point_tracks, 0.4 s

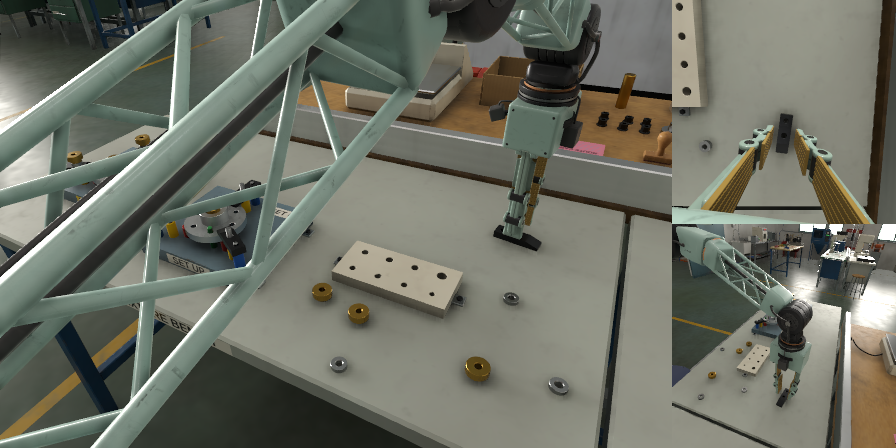R 351 -10 893, 4 81 58, 61 -48 63, 42. Base. Camera 579, -5 -81 -58
0: (531.1, 161.8, 0.823)
1: (512.6, 225.6, 0.873)
2: (524.3, 210.2, 0.912)
base: (0.000, 0.000, 0.000)

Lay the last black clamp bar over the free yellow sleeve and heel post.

0: (529.4, 164.4, 0.827)
1: (511.3, 227.7, 0.877)
2: (523.1, 212.2, 0.916)
